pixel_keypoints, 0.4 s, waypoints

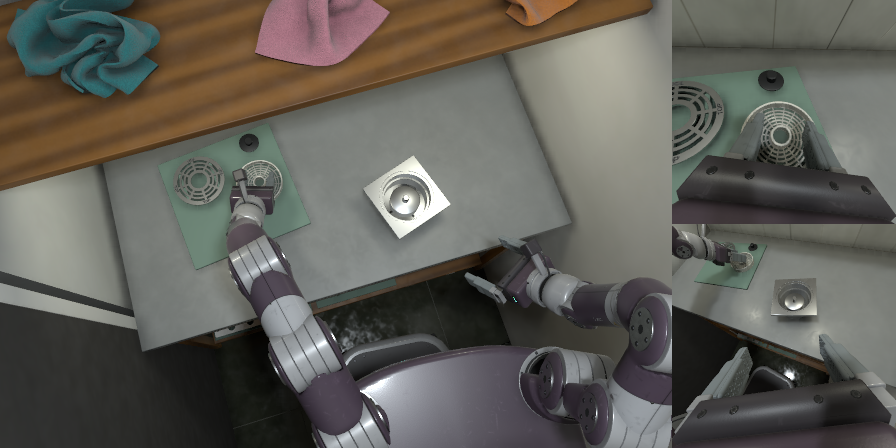R 304 74 1126, -49 -27 83, 69 -70 18, 94. L -189 -110 1378, 2 -58 82, 100 1 -1, 54. Base. Camera 1356, 0 -25 -97

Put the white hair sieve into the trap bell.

R699586500 L416474512438433511408433511 B500500500
